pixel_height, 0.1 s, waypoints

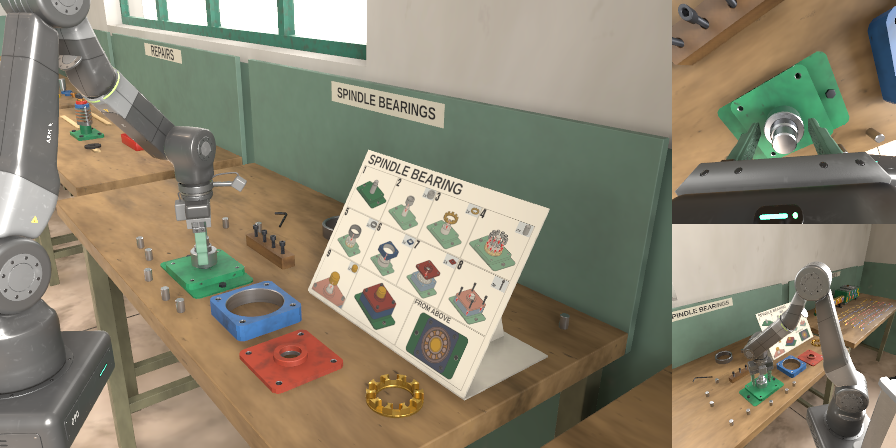R -286 525 1191, 1 100 0, 19 0 -98, 68. Base. Camera 576, -1 37 93, 100 2 0

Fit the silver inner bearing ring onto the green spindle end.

R202242070500500500500 B500500500
